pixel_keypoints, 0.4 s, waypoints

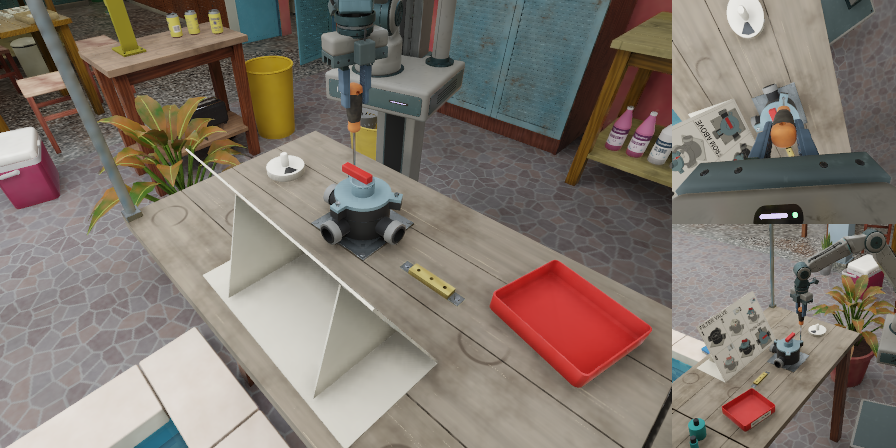R 37 -242 777, 3 76 65, 89 -32 33, 30. Camera 581, -3 -76 -65

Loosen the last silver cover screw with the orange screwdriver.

R518218505512321499523310510
